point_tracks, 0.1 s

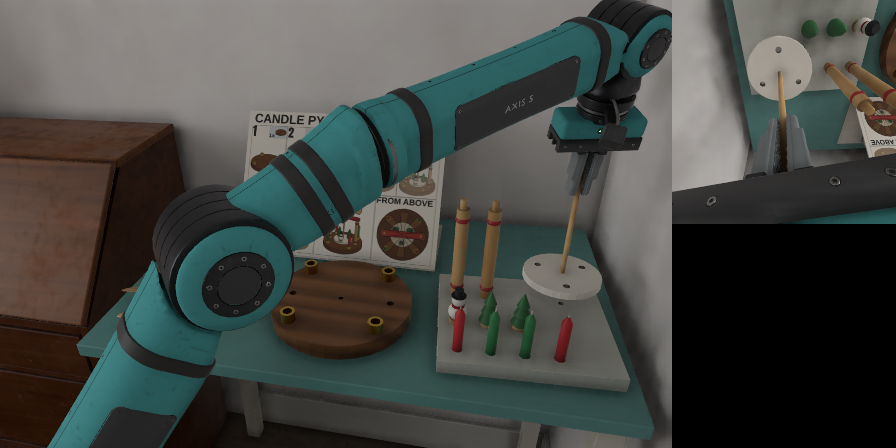R 362 -58 796, 4 77 64, -100 3 3, 8. Camera 1394, -4 -88 -48
0: (599.7, 112.2, 0.720)
1: (586.5, 184.2, 0.796)
2: (567.9, 184.7, 0.797)

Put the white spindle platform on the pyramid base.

0: (577.4, 87.4, 0.682)
1: (564.7, 167.5, 0.755)
2: (550.4, 168.0, 0.755)
